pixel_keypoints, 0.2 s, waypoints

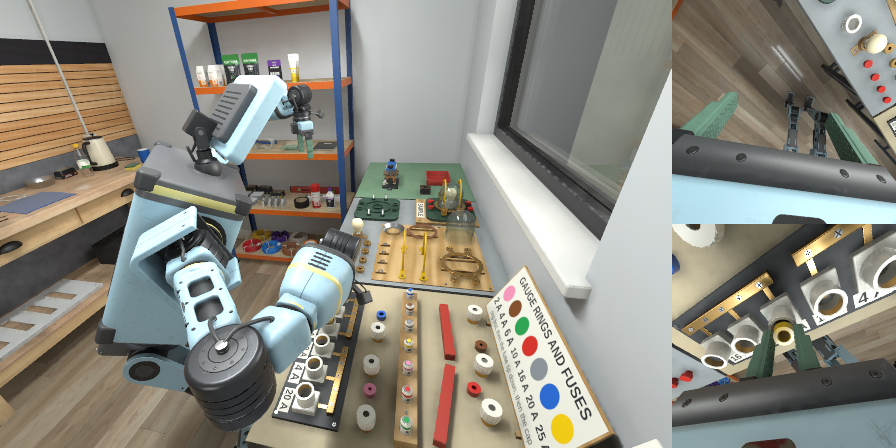R -19 221 740, -14 82 56, -51 43 -75, 24. L -120 -284 1197, 6 88 47, 37 42 -83, 110. Base. Camera 1461, -6 -88 -47

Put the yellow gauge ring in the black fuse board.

R499581501495629488490638512 L466345500 B500500500
